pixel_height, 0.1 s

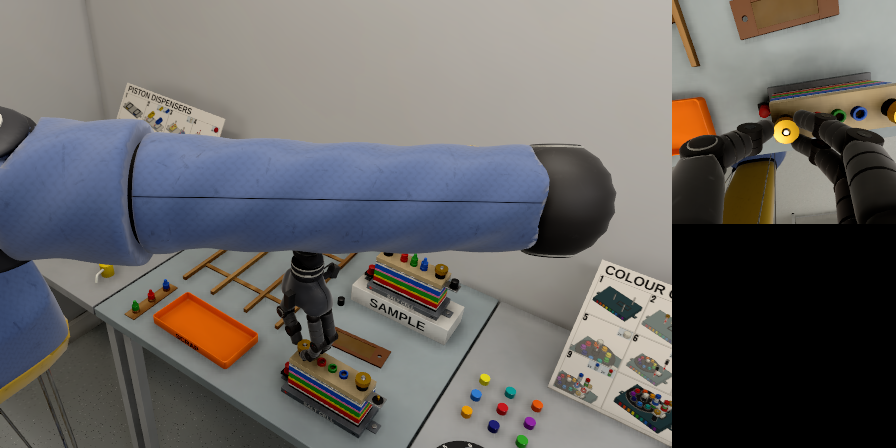R -4 821 781, 1 100 -1, 70 -1 -71, 19, tips 0 -22 176, 15 20 178, -15 20 178. Base. Camera 948, 4 56 83, 100 -7 0

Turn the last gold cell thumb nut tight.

R304341128500549500485t500512496i500492497m500493498 B500500500
